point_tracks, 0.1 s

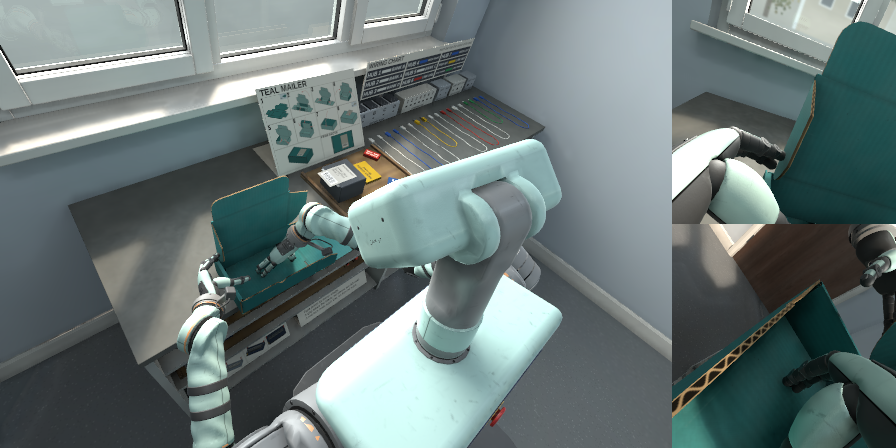R -167 121 939, -27 50 82, -79 37 -49, 81, tips 13 -9 102, 17 86 105, 3 90 105. L -254 106 795, 42 -28 86, 84 48 -26, 81, tips 13 11 103, 19 -87 105, 4 -89 106. Base. Camera 1537, 14 -65 -75
0: (282.3, 246.7, 0.841)
1: (291.4, 258.1, 0.963)
2: (260.3, 273.2, 0.914)
3: (0.013, -0.009, 0.102)
4: (0.017, 0.086, 0.105)
5: (0.003, 0.090, 0.105)
10: (189.7, 289.4, 0.691)
11: (245.7, 277.8, 0.782)
12: (214.0, 256.4, 0.808)
13: (0.013, 0.011, 0.103)
14: (0.019, -0.087, 0.105)
15: (0.004, -0.089, 0.106)
base: (0.000, 0.000, 0.000)

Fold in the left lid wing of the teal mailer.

0: (281.9, 248.9, 0.849)
1: (290.0, 260.3, 0.970)
2: (262.6, 274.0, 0.927)
3: (0.015, -0.005, 0.103)
4: (0.020, 0.074, 0.108)
5: (0.004, 0.089, 0.105)
10: (174.6, 287.0, 0.690)
11: (234.2, 279.9, 0.775)
12: (206.1, 255.5, 0.807)
14: (0.019, -0.085, 0.106)
15: (0.003, -0.090, 0.105)
